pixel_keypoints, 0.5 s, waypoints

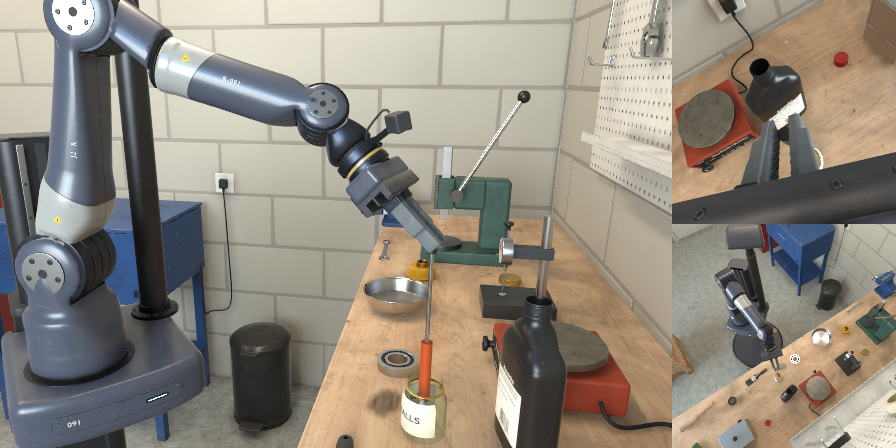R 126 20 679, 65 75 -12, -44 24 -86, 12. Camera 494, 0 -96 -27

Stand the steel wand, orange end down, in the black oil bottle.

R555236431622339423618341436
